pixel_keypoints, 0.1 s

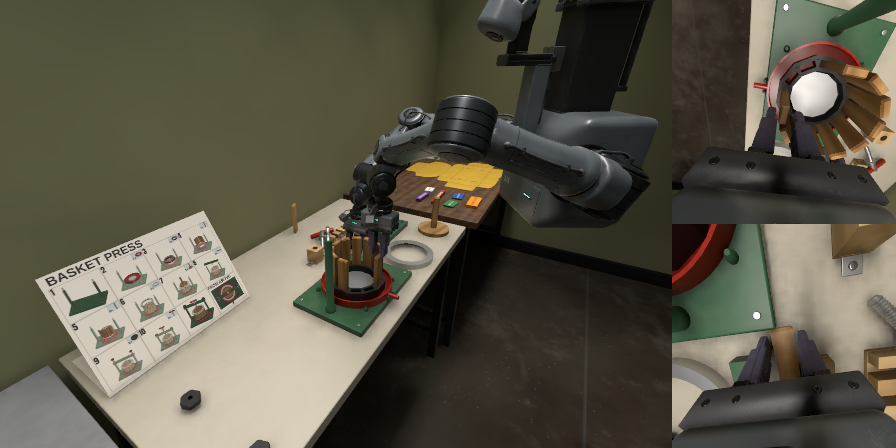R 69 97 1277, -12 97 22, -85 -21 49, 39. L 122 75 964, 2 90 44, -83 -23 51, 24. Base. Camera 664, -2 -90 -44

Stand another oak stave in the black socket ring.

R521492501520538509514536494 L543481500 B500500500
